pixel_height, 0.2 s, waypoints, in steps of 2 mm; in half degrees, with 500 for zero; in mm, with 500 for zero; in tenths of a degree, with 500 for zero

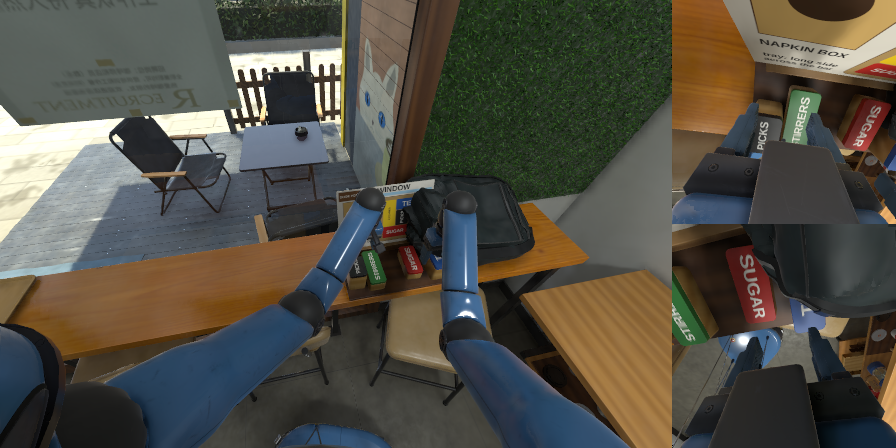R 308 670 480, 0 100 1, 98 0 18, 62. L 82 669 526, -2 99 15, 99 0 16, 64. Base. Camera 1741, 0 73 68, 100 0 0

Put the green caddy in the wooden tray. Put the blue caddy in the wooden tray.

R433256536500500500500 L360244536500500500500 B502484497
